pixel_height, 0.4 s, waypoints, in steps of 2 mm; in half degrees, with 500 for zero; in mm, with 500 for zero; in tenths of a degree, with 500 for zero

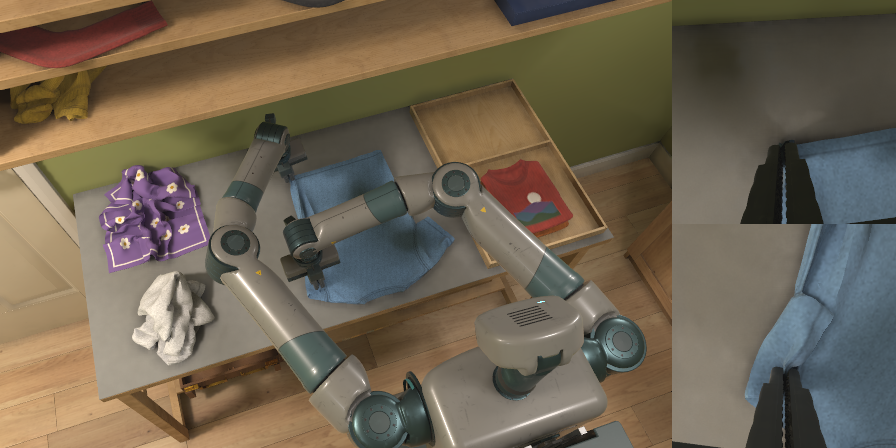R -54 1372 600, 10 99 4, 94 -10 33, 4. L -142 1367 921, 7 97 24, 93 -15 33, 5. Base. Camera 2191, -1 87 49, 100 1 0

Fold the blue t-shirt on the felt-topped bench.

R320274425497500509496 L288175412500500500502 B500500500
